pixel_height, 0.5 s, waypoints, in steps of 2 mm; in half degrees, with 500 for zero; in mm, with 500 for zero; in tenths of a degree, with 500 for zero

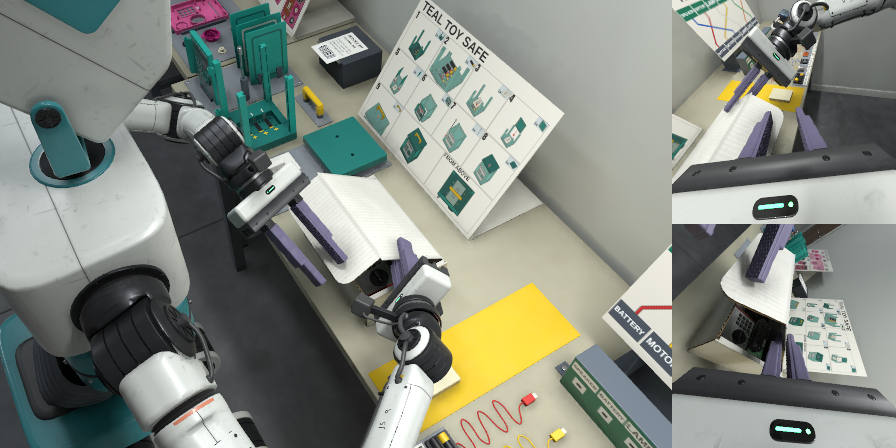R 114 852 622, -2 36 93, 52 -79 32, 9. L -8 824 567, 65 57 -51, -62 0 -78, 44. Base. Camera 1770, 0 78 62, 100 -1 0

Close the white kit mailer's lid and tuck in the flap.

R399249459503499498498 L343268448500500501501 B500500500
